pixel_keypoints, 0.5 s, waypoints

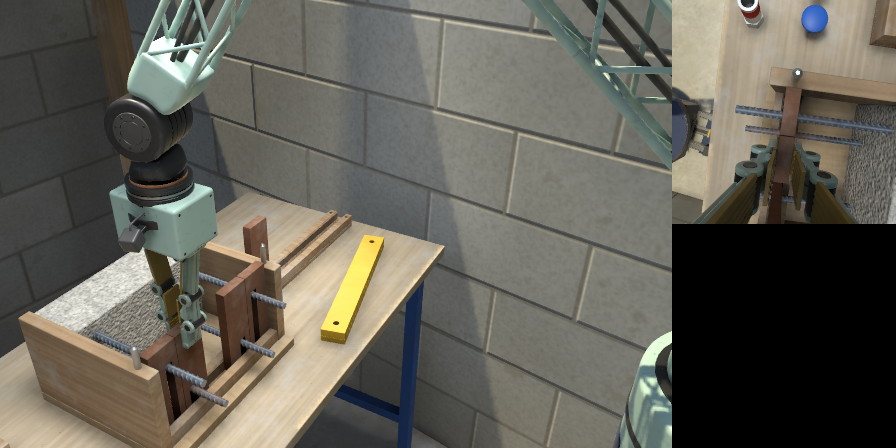R -235 160 984, 0 86 51, -87 -25 43, 17. Camera 814, -1 -86 -50

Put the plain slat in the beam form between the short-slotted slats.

R336554498365661490330640505
